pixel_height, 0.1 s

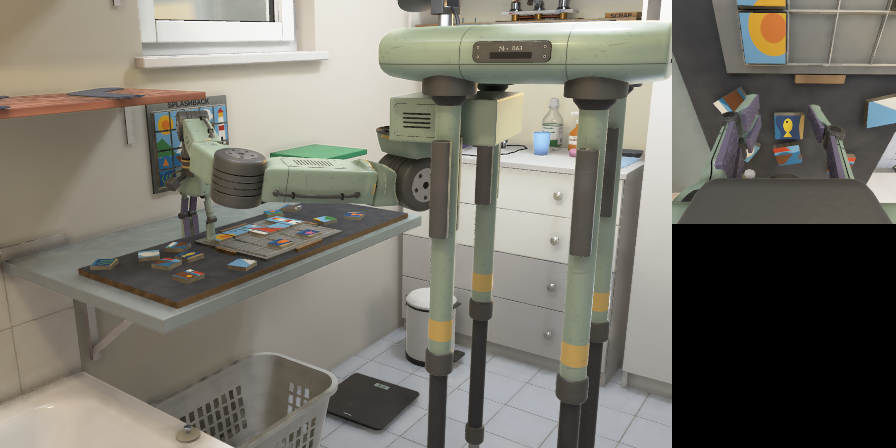R -324 420 1496, 0 100 0, 79 0 -61, 59. Base. Camera 490, 0 26 96, 100 2 0

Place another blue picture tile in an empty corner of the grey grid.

R190237063500499500500 B500500500
